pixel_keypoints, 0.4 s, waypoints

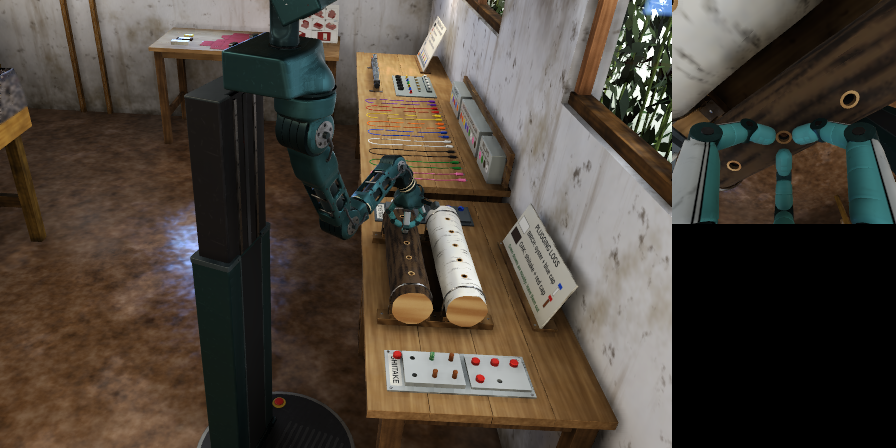R 219 17 1803, -5 86 51, -91 17 -37, 22, tips 0 -19 136, 17 10 136, -17 10 136. Base. Camera 1063, 5 -86 -51

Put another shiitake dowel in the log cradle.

R572452494575500496560504494t500499501i502500500m498501501 B500500500
